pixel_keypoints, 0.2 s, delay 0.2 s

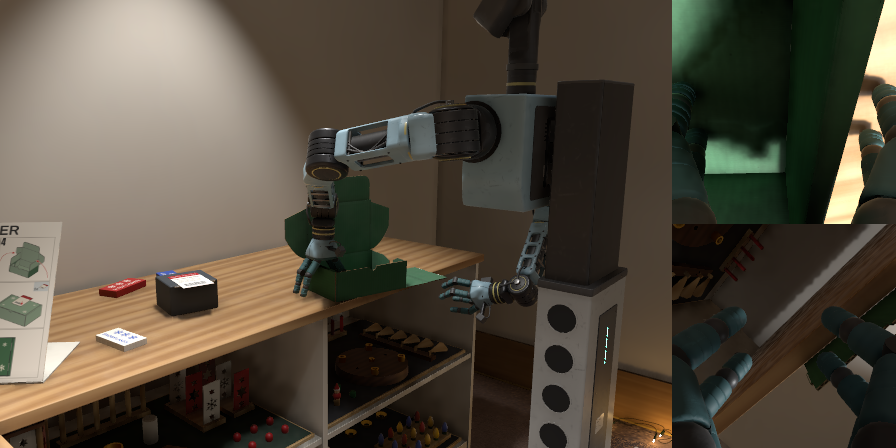R 330 213 1709, -76 17 63, -58 -61 -54, 49, tips 19 -32 131, 19 33 131, -19 33 131, -19 -33 131. L -39 169 1578, -4 99 16, -82 6 -57, 112, tips 18 66 131, 19 -67 131, -19 -67 131, -19 66 131. Base. Camera 1230, 0 -98 -18

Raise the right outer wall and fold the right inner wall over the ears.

R647602503616619505604596502t500500500i500500500m500500500r500500500 L488531502464600500505595501i500504501m500505502r500500500 B500500500
